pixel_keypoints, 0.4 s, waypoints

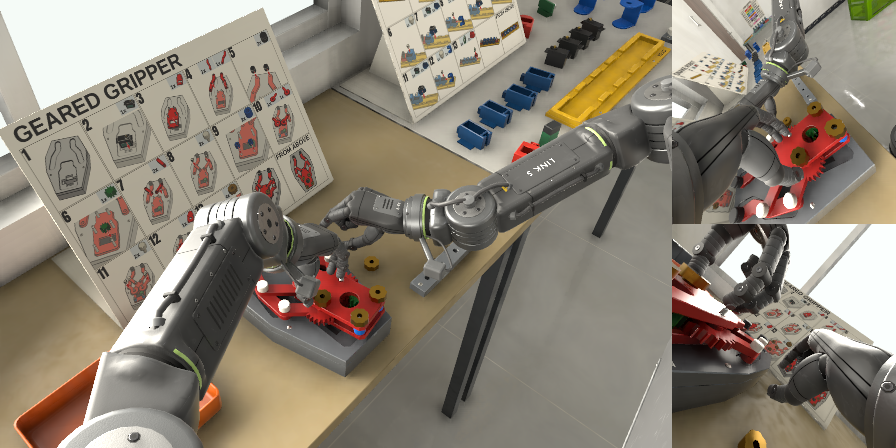R -2 19 885, -62 43 66, -74 -59 -32, 16, tips 12 20 105, 13 59 106, 5 36 62, -8 33 55, -18 33 50. L -18 78 776, 7 71 70, -58 60 -55, 45, tips 12 -11 104, 20 -70 105, 5 -69 105, -8 -34 51, -18 -33 46. Base. Camera 701, 1 -69 -72

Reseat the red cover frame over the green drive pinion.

R553462500505527499489508501t500500500i500500500m499500500r500500500l500500499 L474481513463606512502559510t500504500i500498500m500497500r500501504l500501504 B500500500
